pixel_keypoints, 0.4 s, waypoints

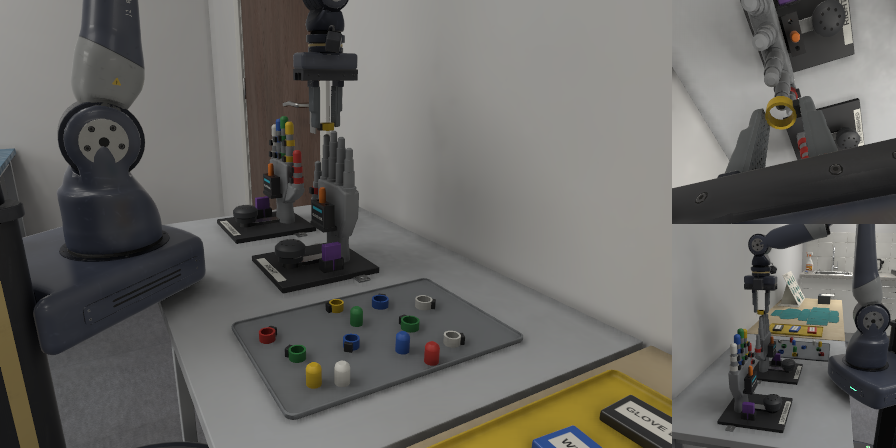R -19 -196 911, -1 95 30, -89 13 -44, 31. Base. Camera 362, 0 -95 -30

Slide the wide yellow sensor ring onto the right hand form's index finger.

R496275521500373513480371515 B500500500
